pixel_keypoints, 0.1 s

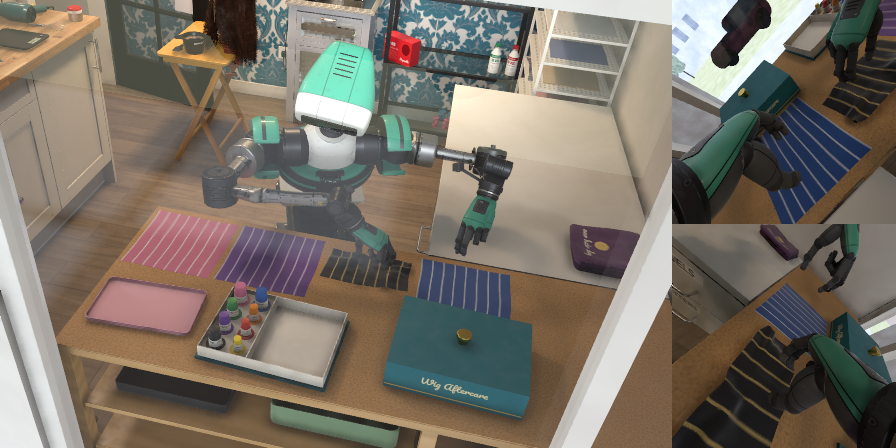R 103 101 1807, -3 81 59, 99 11 -9, 51, tips 15 14 124, 23 80 125, 6 81 126, -10 40 66, -22 39 60. L 353 52 1774, -7 80 60, 47 -50 73, 60, tips 15 -10 124, 24 -84 125, 6 -84 125, -10 -40 66, -22 -39 59. Base. Camera 1993, 7 -80 -59

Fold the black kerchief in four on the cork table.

R555504500535552500564558500t500500500i500500500m500500500r500500500l500500500 L637474500632515502623540498t500500500i500500500m500500500r500500500l500500500 B500500500
